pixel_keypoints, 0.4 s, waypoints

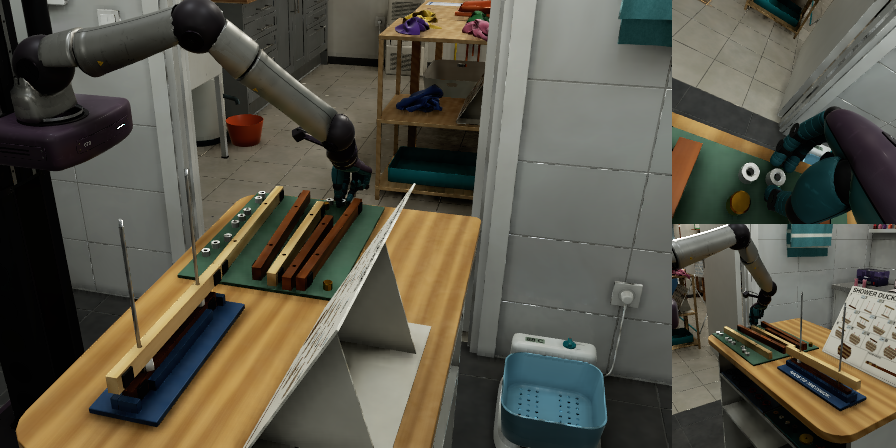R 16 -59 1638, -10 87 48, 44 -40 81, 19, tips 15 30 124, 23 63 125, 6 65 125, -10 40 66, -22 39 60. Base. Camera 689, 0 -90 -44

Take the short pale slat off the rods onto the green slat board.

R511393500503466503508459497t500504500i500494500m500493500r500500499l500500500 B500500500
